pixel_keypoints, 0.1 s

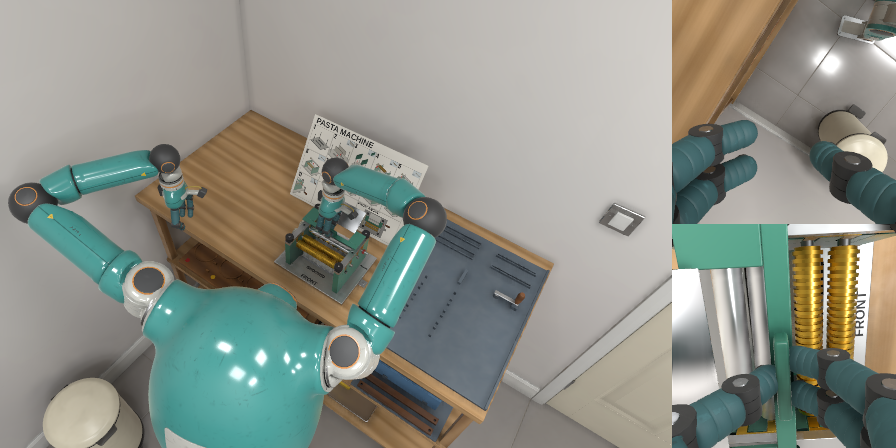R -19 15 1382, -8 64 76, -56 61 -57, 1, tips 0 -10 144, 12 8 146, -12 8 146. L -433 -13 1326, -6 63 78, -5 78 -63, 30, tips 0 24 145, 12 -24 147, -12 -23 147. Base. Camera 1249, 6 -63 -78

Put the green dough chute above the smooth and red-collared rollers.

R495469504493509501491512504t500537473i500470481m500469480 L339449500346504498350480502t500500500i500500500m500500500 B500500500
